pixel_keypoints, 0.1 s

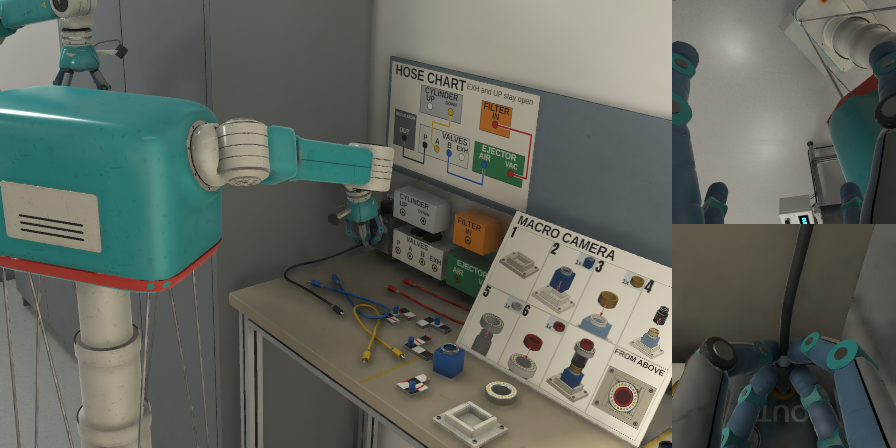R 77 42 1999, 16 85 50, 9 -51 85, 12, tips 0 -11 122, 11 0 122, 0 14 123, -15 0 123. L -532 -252 1697, -2 93 37, 95 14 -29, 126, tips 0 73 123, 73 0 123, 0 -73 123, -73 0 123. Camera 835, 3 -93 -37

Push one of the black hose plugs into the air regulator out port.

R525461502532525505533519500t500510494i484500490m500482490r519500489 L243235500279326500219316500
